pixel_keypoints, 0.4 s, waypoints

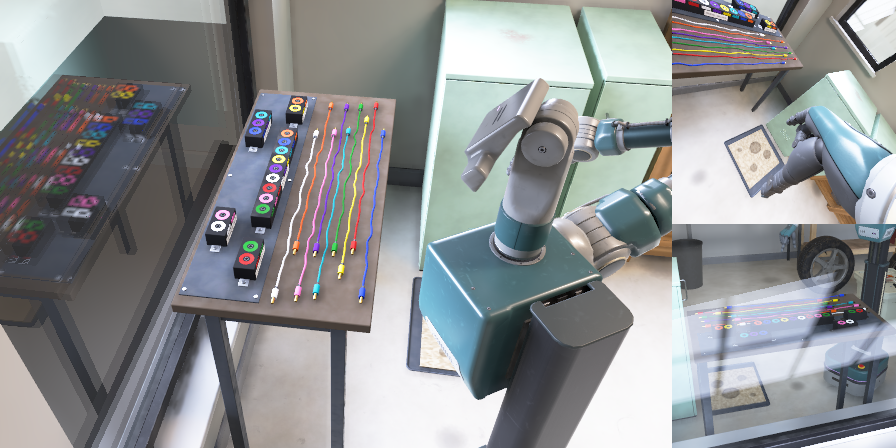R 433 -88 1440, 0 73 69, -39 -63 67, 72, tips 15 -12 123, 15 106 124, 6 44 74, -10 40 66, -22 39 59. Base. Camera 1120, 0 -73 -69

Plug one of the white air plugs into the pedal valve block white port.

R698378500697459502676426499t500500500i500500500m500500500r500500500l500500500 B554416629
